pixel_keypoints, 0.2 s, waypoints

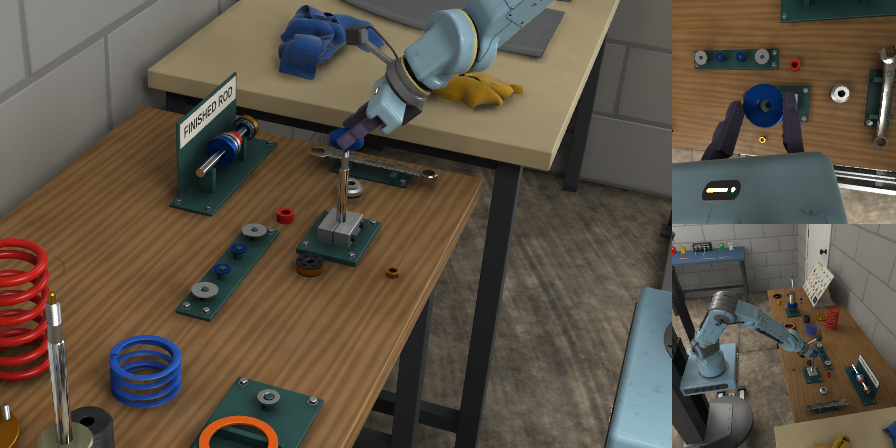R 22 -140 1559, -73 52 44, 14 -51 85, 46. Camera 860, 6 -86 -51

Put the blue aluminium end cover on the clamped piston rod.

R579287504512374507517347501
